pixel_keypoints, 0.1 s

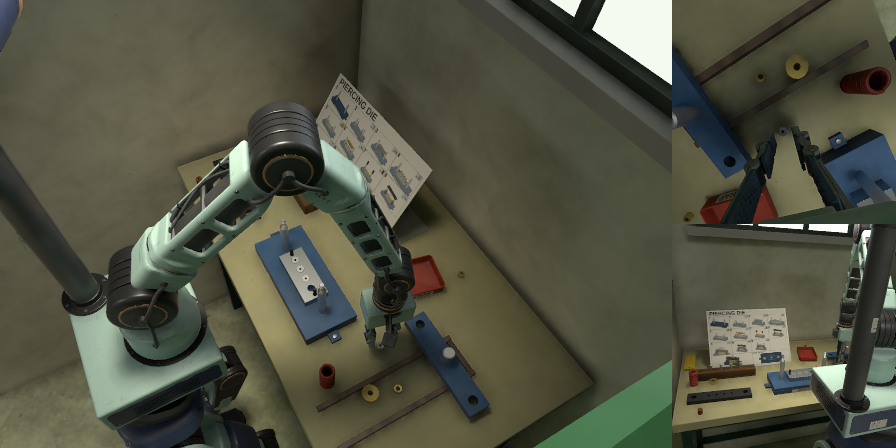R 97 249 1128, -2 60 80, -97 17 -15, 29. Base. Camera 1099, 2 -60 -80

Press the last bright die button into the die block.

R547634509553667508532674508
